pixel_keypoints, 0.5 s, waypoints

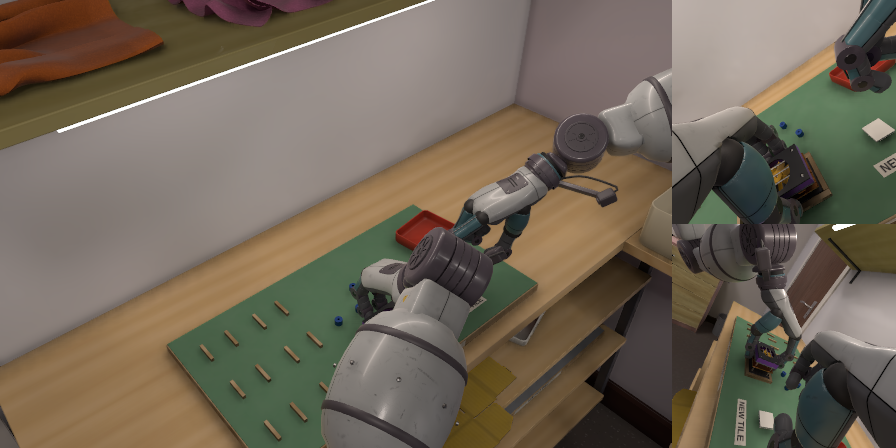R 228 58 1029, -29 81 51, -90 -5 -44, 21, tips 24 29 133, 25 87 135, 8 54 93. L 90 162 980, 3 77 64, 63 48 -61, 49, tips 22 -24 153, 33 -93 155, 9 -94 154. Base. Camera 799, -3 -78 -63

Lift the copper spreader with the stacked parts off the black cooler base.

R665462500643551499625550501t500500500i500500500m500501499 L557567498567663503543633493t500488498i499509499m501505499 B500500500
